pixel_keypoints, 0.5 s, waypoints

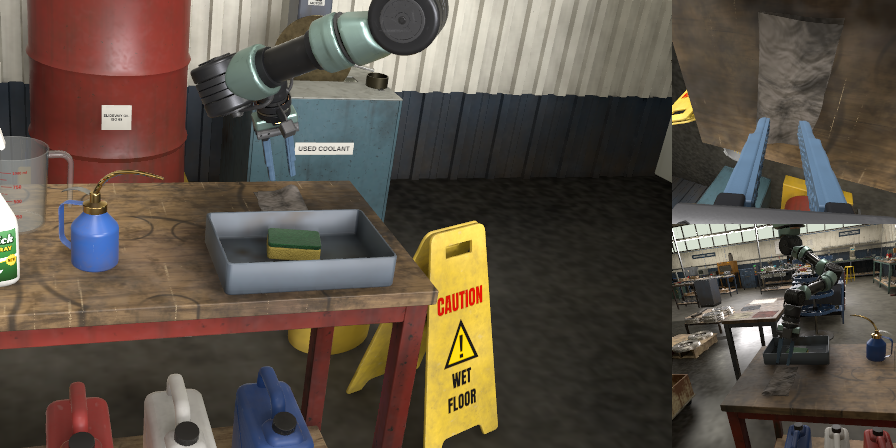R -108 -104 1730, 6 76 65, -95 23 -18, 30. Camera 731, 12 -90 -42

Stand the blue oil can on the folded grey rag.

R434338491461407494417423487
